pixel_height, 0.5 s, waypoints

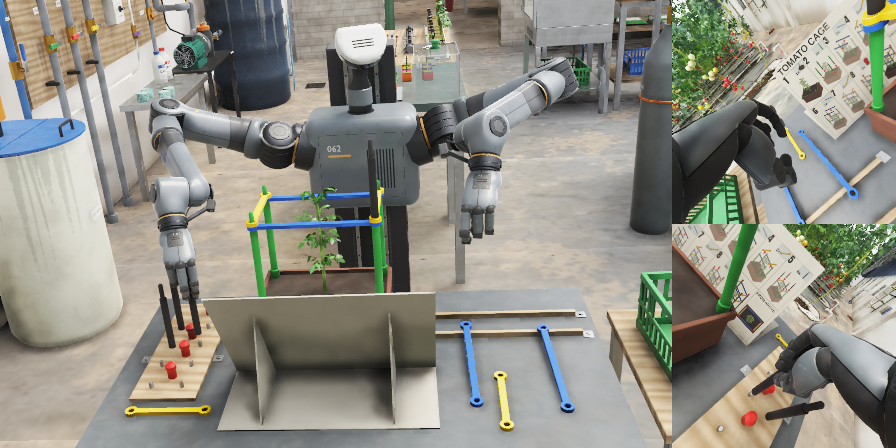R -376 757 1409, 2 100 -5, 20 -6 -98, 5, tips 17 37 123, 25 59 125, 6 60 124, -13 41 58. L 225 649 1341, 0 100 0, 26 0 97, 14, tips 17 -25 108, 26 -68 109, 6 -44 75, -13 -41 67. Base. Camera 910, -3 40 91, 100 8 0

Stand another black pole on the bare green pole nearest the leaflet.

R199259228501502500495t504528486i499485493m500485493r500501498 L473238262500500500501t500501500i500500501m500500500r500500499 B500500500
